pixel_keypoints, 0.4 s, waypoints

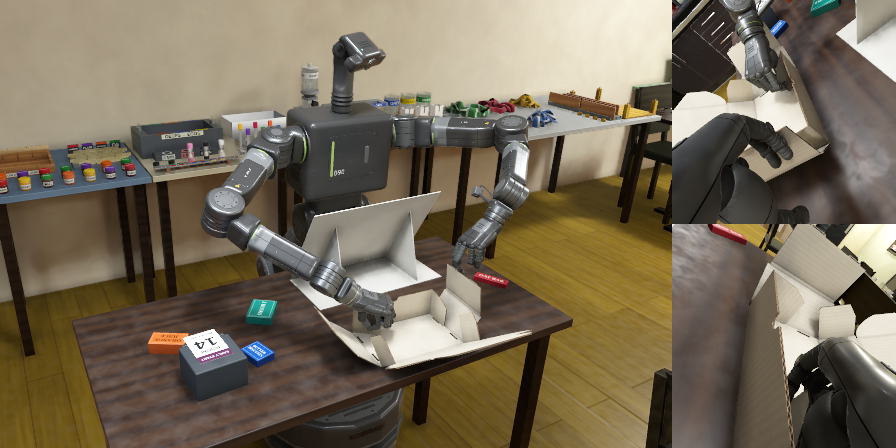R 116 266 1556, 18 86 48, 97 -22 4, 0, tips 8 38 104, 21 47 104, 6 45 63, -11 43 56, -22 41 51. L 353 113 1625, -3 92 39, 85 -19 50, 47, tips 15 -16 124, 24 -78 125, 6 -78 125, -10 -40 66, -21 -39 60. Base. Camera 885, 3 -92 -40

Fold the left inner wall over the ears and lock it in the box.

R540598509541656509552653509t510508497i500495497m500500500r500500500l500500500 L639483485643543486624551485t500500500i500500500m499500500r500500499l501500500 B500500500
